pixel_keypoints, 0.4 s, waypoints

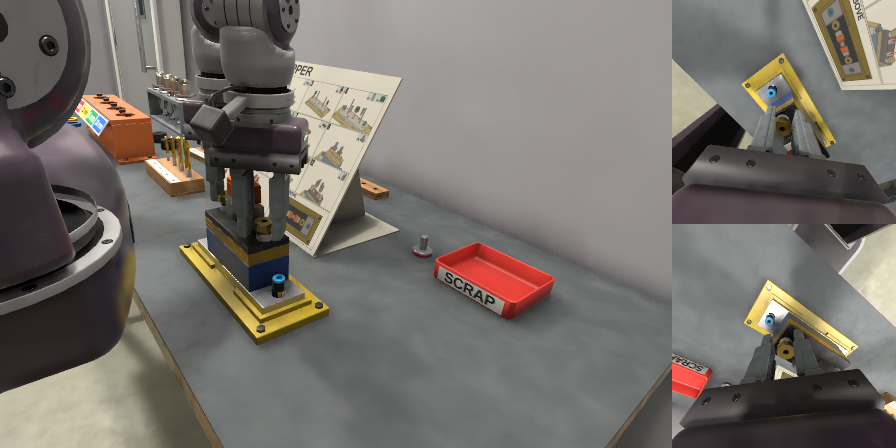R -86 1 475, -6 90 43, -99 -10 9, 28. L -147 -45 569, -6 91 41, 99 10 -8, 25. Base. Camera 317, 6 -91 -42

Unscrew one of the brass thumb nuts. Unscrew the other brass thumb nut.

R430345504440497517424502488 L384317496395448509381451485 B500499500
